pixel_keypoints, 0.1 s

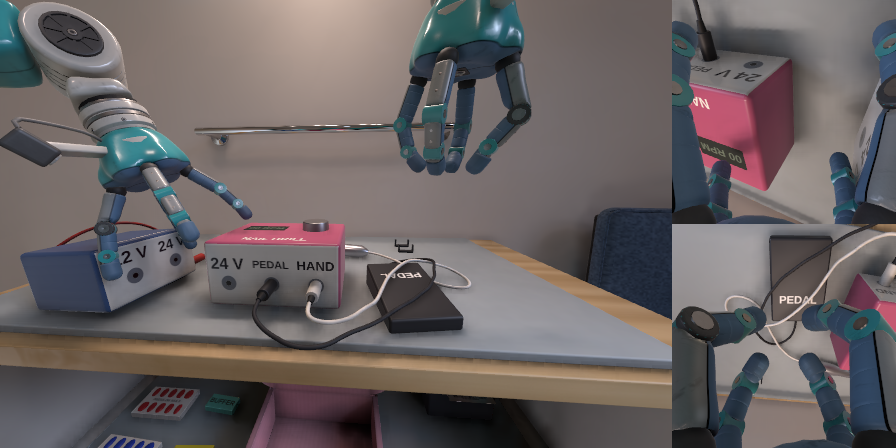R 108 -62 220, -1 96 29, -76 -20 61, 37, tips 0 -25 123, 25 0 123, 0 25 123, -25 0 124. L -180 15 273, 43 89 15, -72 44 -54, 126, tips 0 74 122, 73 0 123, 0 -73 123, -64 0 126. Base. Camera 159, 0 -98 -19

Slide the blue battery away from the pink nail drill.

R624179501640404494574402507i500500500m500501499r499500499 L273387488253576476388490497t500493500i492500500m500508500r495500496 B500500500
